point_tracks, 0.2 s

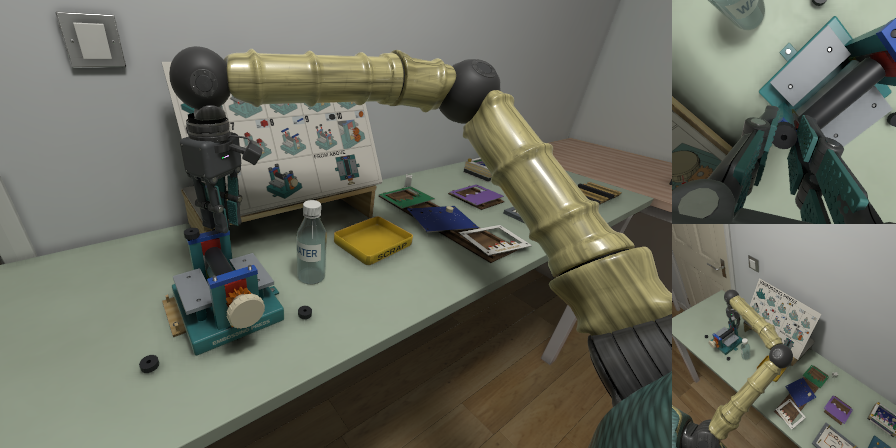R -207 -13 621, -4 87 49, -46 42 -78, 21. Base. Camera 458, 5 -87 -49
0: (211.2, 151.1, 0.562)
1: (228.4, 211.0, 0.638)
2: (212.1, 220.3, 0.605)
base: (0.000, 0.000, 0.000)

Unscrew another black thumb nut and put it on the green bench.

0: (211.3, 148.7, 0.562)
1: (222.4, 209.6, 0.634)
2: (217.0, 217.7, 0.606)
